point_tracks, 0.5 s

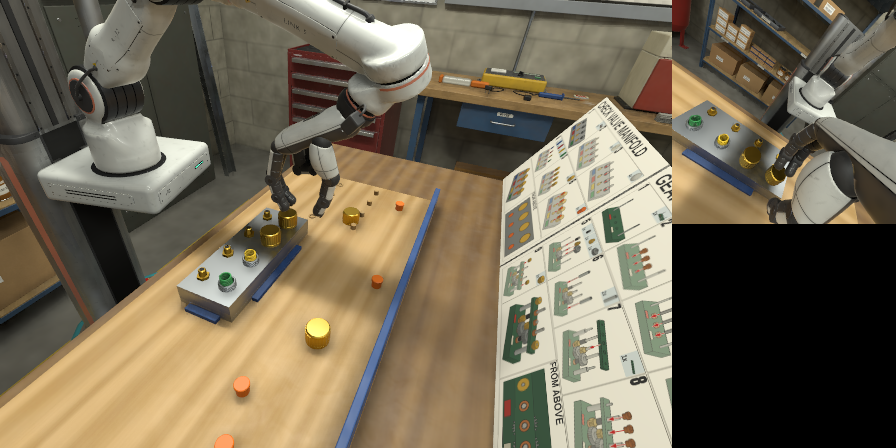R -63 -39 646, -6 82 57, -91 -29 30, 43, tips 19 34 176, 34 98 178, 9 99 178, -13 58 86, -31 56 78. Base. Camera 454, 6 -81 -58
0: (302.2, 141.6, 0.577)
1: (316.5, 206.8, 0.637)
2: (287.1, 197.9, 0.656)
3: (0.019, 0.034, 0.176)
4: (0.034, 0.098, 0.178)
5: (0.009, 0.099, 0.178)
6: (-0.013, 0.058, 0.086)
7: (-0.031, 0.056, 0.078)
base: (0.000, 0.000, 0.000)

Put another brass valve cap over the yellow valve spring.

0: (352.5, 128.2, 0.641)
1: (362.1, 184.8, 0.714)
2: (332.0, 185.0, 0.705)
3: (0.021, 0.034, 0.177)
4: (0.035, 0.099, 0.178)
5: (0.009, 0.099, 0.179)
6: (-0.014, 0.057, 0.093)
7: (-0.030, 0.056, 0.084)
